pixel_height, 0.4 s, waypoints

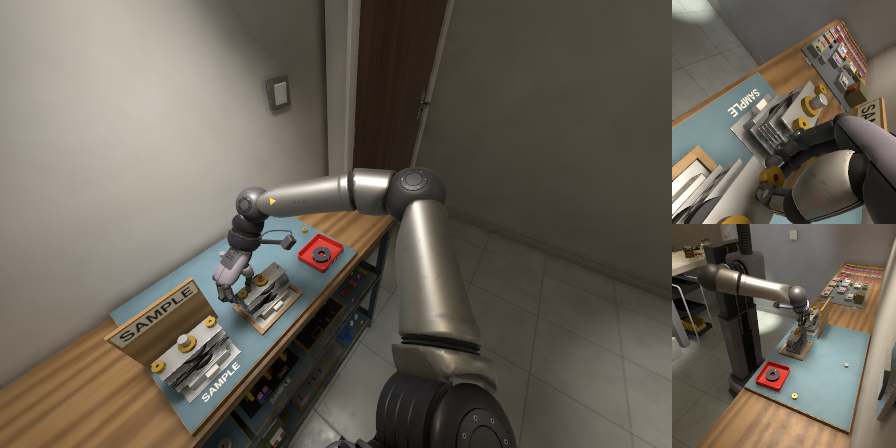R -202 464 289, 1 100 1, -59 1 -81, 12, tips 13 27 104, 20 52 105, 5 52 105, -9 36 47. Base. Camera 584, 0 67 74, 100 0 0

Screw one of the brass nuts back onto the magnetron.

R242292121499586501488t500503499i500499499m500498499r500500500 B500500500
